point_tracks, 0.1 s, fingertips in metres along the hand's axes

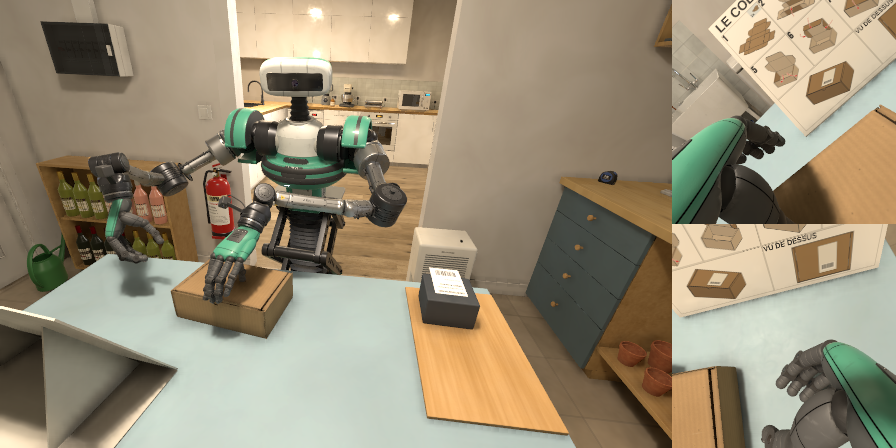R -461 61 765, 70 63 34, -56 77 -29, 39, tips 15 20 124, 21 74 125, 4 74 125, -13 75 122, -27 77 109. L -248 140 699, -12 97 23, 35 -17 92, 96, tips 15 10 123, 21 -101 126, 3 -101 125, -12 -101 122, -28 -98 105. Base. Camera 1341, 4 -90 -43
0: (102.9, 216.7, 0.724)
1: (157.8, 238.2, 0.774)
2: (140.1, 257.3, 0.757)
3 thumb: (0.015, 0.020, 0.124)
4 index: (0.021, 0.074, 0.125)
5 middle: (0.004, 0.074, 0.125)
6 ring: (-0.013, 0.075, 0.122)
7 little: (-0.027, 0.077, 0.109)
10: (227.4, 234.0, 0.672)
11: (241.6, 276.3, 0.752)
12: (206.5, 294.7, 0.646)
13 thumb: (0.015, 0.010, 0.123)
14 index: (0.021, -0.101, 0.126)
15 middle: (0.003, -0.101, 0.125)
16 ring: (-0.012, -0.101, 0.122)
17 little: (-0.028, -0.098, 0.105)
base: (0.000, 0.000, 0.000)

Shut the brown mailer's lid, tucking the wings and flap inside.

0: (102.9, 216.8, 0.724)
1: (157.7, 238.3, 0.774)
2: (140.1, 257.4, 0.757)
4 index: (0.021, 0.073, 0.125)
5 middle: (0.004, 0.075, 0.125)
6 ring: (-0.013, 0.074, 0.122)
7 little: (-0.027, 0.078, 0.109)
10: (229.0, 237.0, 0.678)
11: (241.8, 279.4, 0.756)
12: (207.2, 297.0, 0.649)
13 thumb: (0.016, 0.010, 0.124)
15 middle: (0.004, -0.101, 0.125)
17 little: (-0.027, -0.098, 0.105)
